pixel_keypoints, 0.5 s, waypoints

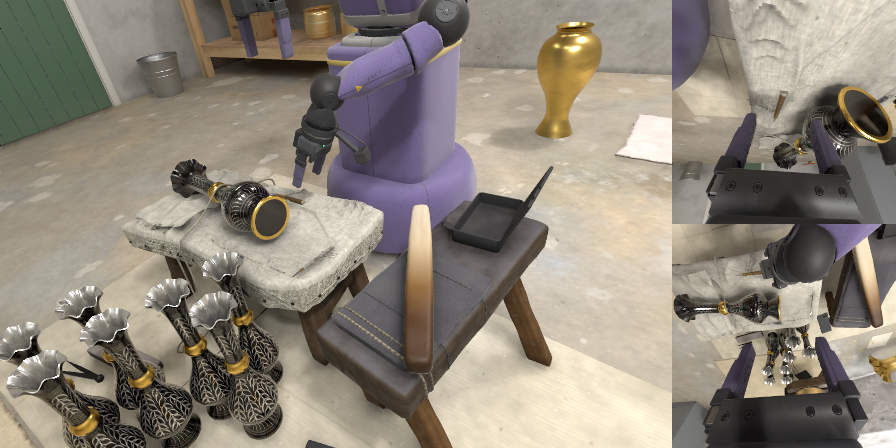R -105 -273 601, 13 81 58, 80 26 -55, 68. L -58 -102 794, -25 72 65, -52 47 -72, 60. Camera 699, -13 -81 -57

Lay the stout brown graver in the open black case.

R412119500413237500452238500 L471390564455463580467451543
